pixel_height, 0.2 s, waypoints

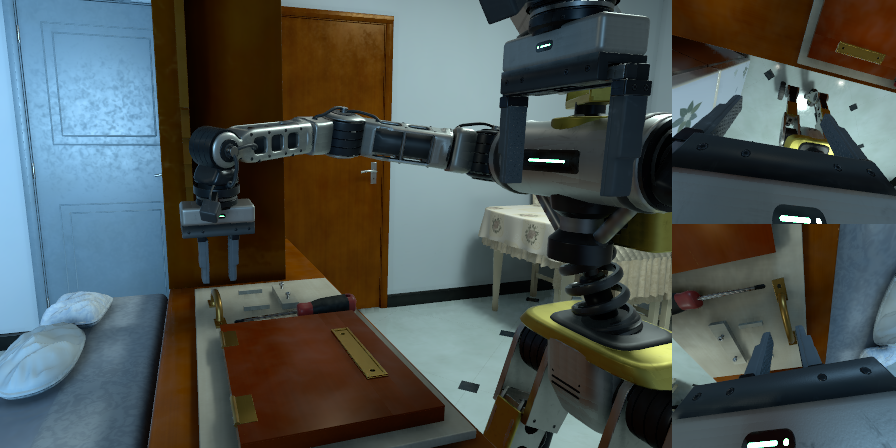R -193 215 740, -5 99 13, -93 0 -36, 32. L 194 28 408, 0 100 0, -30 0 95, 110. Base. Camera 298, 0 17 98, 100 0 0

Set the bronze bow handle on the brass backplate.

R216273081500500500500 L556174270 B500500500
